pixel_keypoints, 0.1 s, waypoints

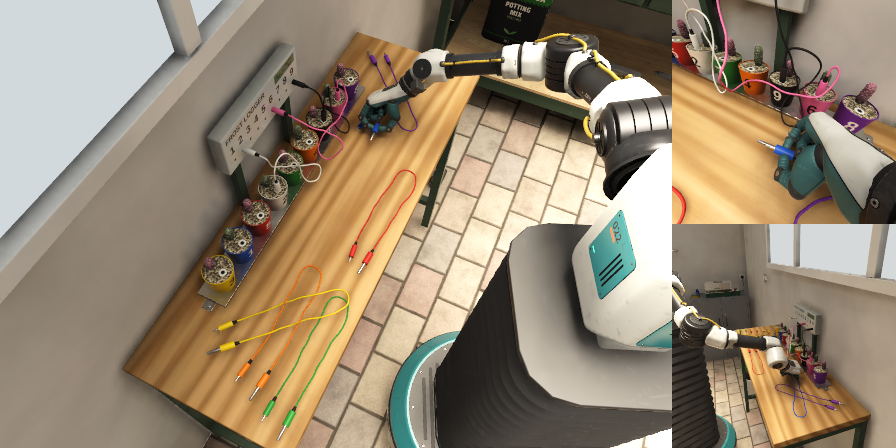R 102 -239 1357, -14 82 56, -95 -28 16, 1, tips 17 36 105, 18 58 107, 7 45 62, -10 42 56, -22 41 51. Base. Camera 1064, -1 -51 -86

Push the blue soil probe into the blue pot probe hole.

R543319439534378462529377458t502508497i502490495m500500500r500501499l500501499 B500500500
